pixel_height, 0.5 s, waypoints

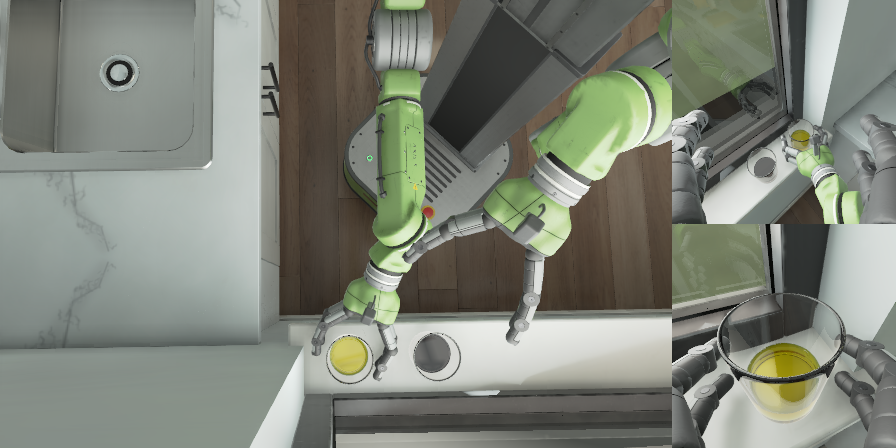R 28 956 -112, -33 43 -84, -93 0 37, 96, tips 19 -56 146, 18 55 147, -18 55 147, -18 -56 146. L 159 646 3, -50 52 -69, -77 10 63, 126, tips 18 74 147, 18 -74 147, -18 -74 147, -18 74 147. Camera 1016, 1 99 12, 100 -1 0

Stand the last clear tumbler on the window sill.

R365314096500501501501t500500500i500501499m500500500r500500500 L465285371500500500500
